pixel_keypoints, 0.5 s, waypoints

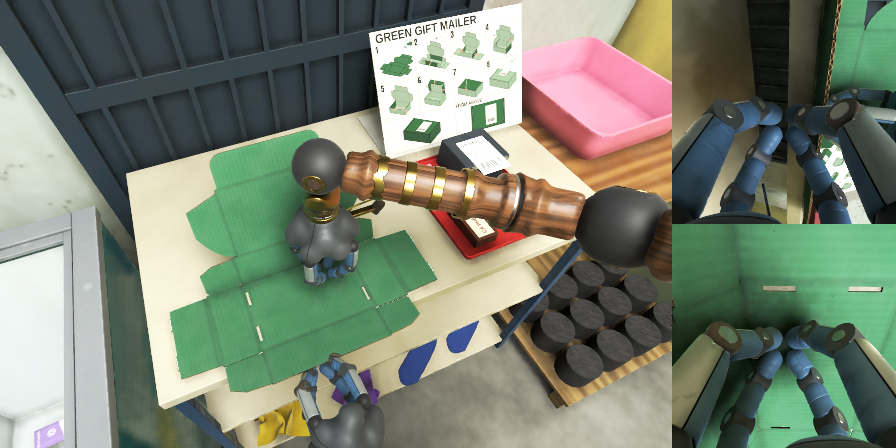R -23 90 808, 0 62 79, -37 73 -57, 14, tips 0 -17 179, 17 0 179, 0 17 179, -17 0 179. L -31 265 725, -38 -53 76, -72 -34 -60, 13, tips 0 16 179, 17 0 179, 0 -17 179, -17 -1 179. Base. Camera 1530, 0 -62 -78

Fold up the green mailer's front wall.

R487520515492560516484584510t500495502i503501502m500502501r496498502 L504774430469688452487696454t500501500i500500500m500500500r500502500 B500500500
